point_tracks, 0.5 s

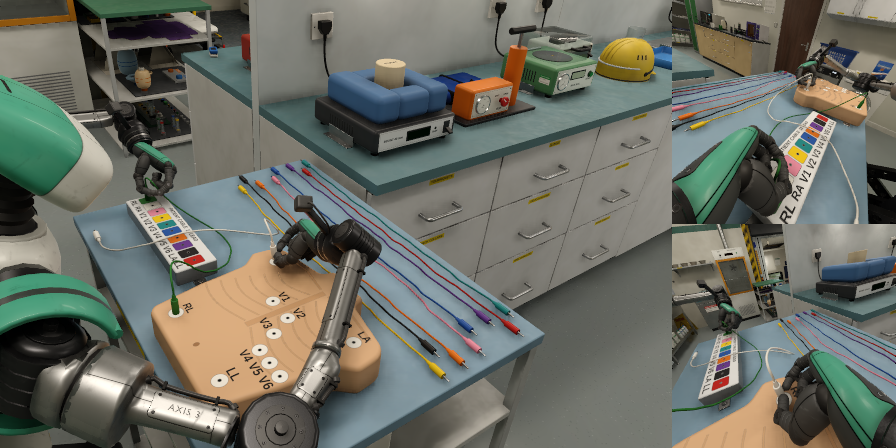R -114 60 1037, -75 51 43, 8 -57 82, 0, tips 17 36 107, 19 57 108, 7 45 63, -10 44 56, -22 42 51. L -411 -58 1226, -10 96 -28, -100 -9 4, 0, tips 17 -42 107, 19 -51 108, 7 -45 62, -10 -43 56, -22 -42 51. Base. Camera 1523, 5 -84 -53
0: (321.4, 222.6, 0.986)
1: (273.4, 258.4, 1.029)
2: (275.2, 251.9, 1.045)
3: (0.017, 0.036, 0.107)
4: (0.019, 0.057, 0.108)
5: (0.007, 0.045, 0.063)
6: (-0.010, 0.044, 0.056)
7: (-0.022, 0.042, 0.051)
10: (159.8, 147.3, 1.259)
11: (145.5, 196.6, 1.226)
12: (154.3, 197.4, 1.225)
13: (0.017, -0.042, 0.107)
14: (0.019, -0.051, 0.108)
15: (0.007, -0.045, 0.062)
16: (-0.010, -0.043, 0.056)
17: (-0.022, -0.042, 0.051)
base: (0.000, 0.000, 0.000)

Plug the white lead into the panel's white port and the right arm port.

0: (321.2, 222.4, 0.986)
1: (273.0, 259.1, 1.027)
2: (275.3, 250.9, 1.047)
3: (0.017, 0.033, 0.107)
4: (0.018, 0.060, 0.108)
5: (0.007, 0.044, 0.065)
6: (-0.010, 0.043, 0.057)
7: (-0.022, 0.041, 0.053)
10: (159.8, 147.3, 1.259)
11: (145.4, 196.6, 1.226)
12: (154.3, 197.4, 1.226)
13: (0.021, -0.062, 0.092)
14: (0.023, -0.033, 0.094)
17: (-0.021, -0.041, 0.051)
